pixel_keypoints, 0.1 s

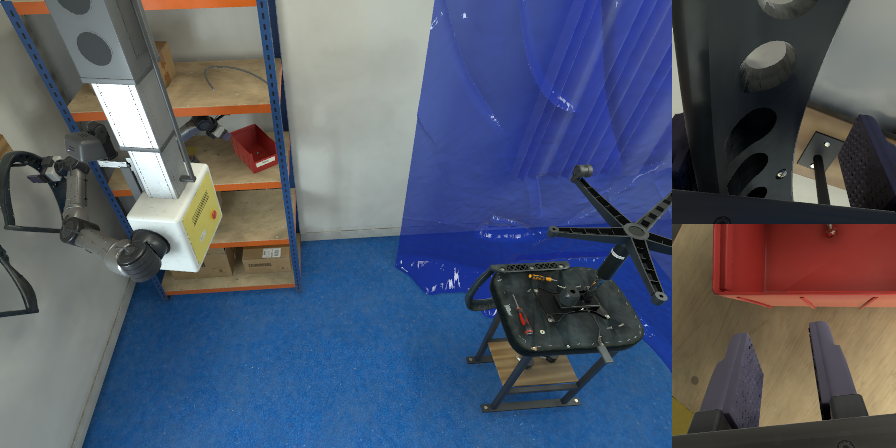R -545 -439 2031, 36 18 92, 72 58 -39, 33. L -1226 -220 1698, -99 7 11, 0 84 -54, 80. Base. Camera 1585, -1 -70 -72

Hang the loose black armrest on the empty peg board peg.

R374351500 L231415500 B500500500
